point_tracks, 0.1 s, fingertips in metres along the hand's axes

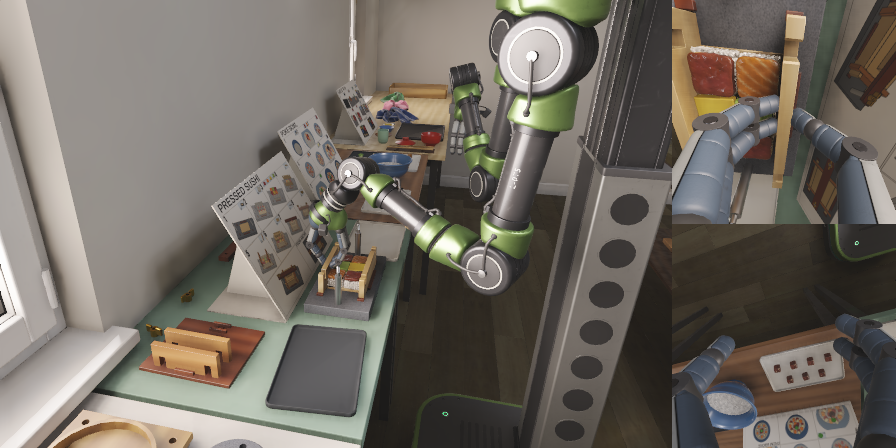R 405 -256 1584, 0 91 41, -41 37 -83, 92, tips 0 -55 145, 12 54 147, -12 54 147. L -17 86 1172, 1 91 42, -97 -9 21, 7, tips 0 13 145, 12 -11 146, -12 -11 146. Base. Camera 1428, 0 -91 -41
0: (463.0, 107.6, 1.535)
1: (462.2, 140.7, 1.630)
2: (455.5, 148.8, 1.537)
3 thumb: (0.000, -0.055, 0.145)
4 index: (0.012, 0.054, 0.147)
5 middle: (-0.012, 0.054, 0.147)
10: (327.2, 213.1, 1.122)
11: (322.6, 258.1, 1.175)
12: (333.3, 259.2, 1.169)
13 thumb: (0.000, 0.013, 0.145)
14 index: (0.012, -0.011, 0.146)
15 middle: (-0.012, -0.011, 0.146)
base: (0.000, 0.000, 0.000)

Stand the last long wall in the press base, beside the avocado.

0: (463.0, 107.6, 1.535)
1: (462.2, 140.7, 1.631)
2: (455.5, 148.9, 1.537)
10: (327.2, 213.0, 1.122)
11: (322.6, 258.0, 1.175)
12: (333.3, 259.2, 1.169)
13 thumb: (0.000, 0.014, 0.145)
14 index: (0.012, -0.012, 0.146)
15 middle: (-0.012, -0.012, 0.146)
